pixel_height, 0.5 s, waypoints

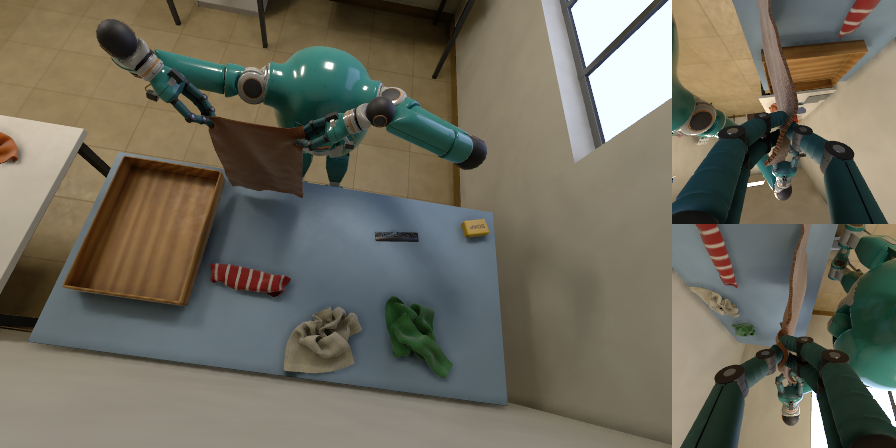R -273 683 566, 62 76 -20, 11 17 98, 0, tips 0 -7 146, 12 4 146, -12 4 148. L -25 716 541, -83 56 1, -13 -18 -98, 0, tips 0 7 146, 12 -4 147, -12 -4 147. Base. Camera 1117, 9 92 38, 99 -10 0

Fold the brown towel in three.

R209121416501501505500t500528483i500480489m500476486 L301142382500500500500t500474484i500521488m500521489
